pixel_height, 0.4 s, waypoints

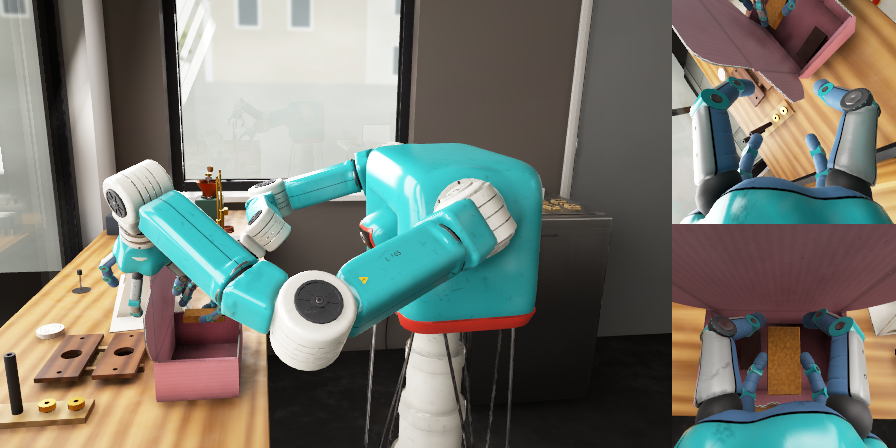R -278 433 1044, -68 72 -10, 40 49 78, 57, tips 0 -35 123, 35 0 123, 0 36 124, -36 0 123. L -301 314 834, -20 82 54, 98 17 10, 83, tips 0 48 123, 48 0 123, 0 -48 123, -48 0 123. Base. Camera 571, 0 24 97, 100 -1 0

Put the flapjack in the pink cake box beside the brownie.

R193306137500500500485t500500500i500500500m500494499r505500499 L145284257500500500501t500500500i500500500m500500500r500500500 B500500500
